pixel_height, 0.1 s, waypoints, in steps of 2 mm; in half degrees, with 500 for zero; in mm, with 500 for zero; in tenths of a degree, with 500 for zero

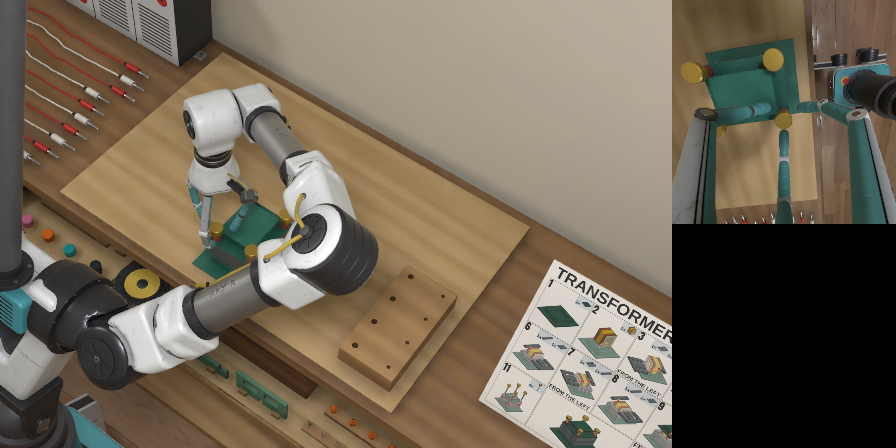R -123 1424 1031, 0 100 0, -96 0 -28, 43, tips 0 -28 199, 24 14 199, -24 14 199. Base. Camera 2343, 5 80 59, 100 -6 0

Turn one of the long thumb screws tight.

R215227461500440500499t500500499i500500500m500500501 B500500500
